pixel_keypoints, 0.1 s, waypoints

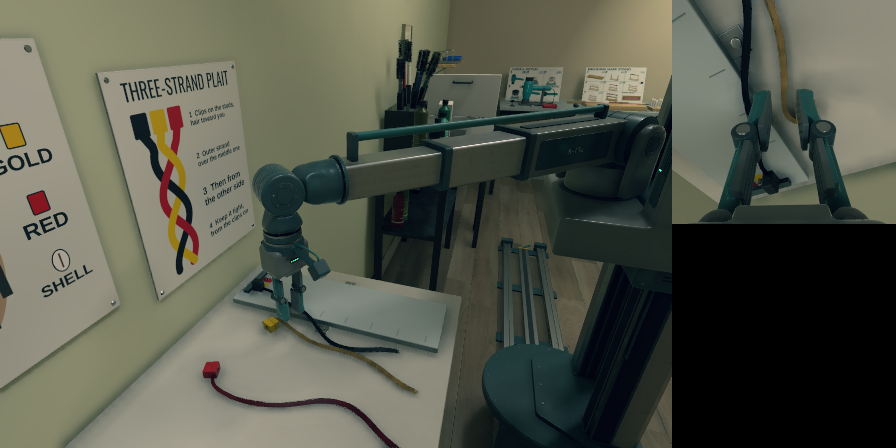R -83 152 696, 3 91 42, -71 32 -63, 21. Base. Camera 1271, -2 -90 -43

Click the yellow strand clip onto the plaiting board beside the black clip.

R449544501462622503445637502 B500500500
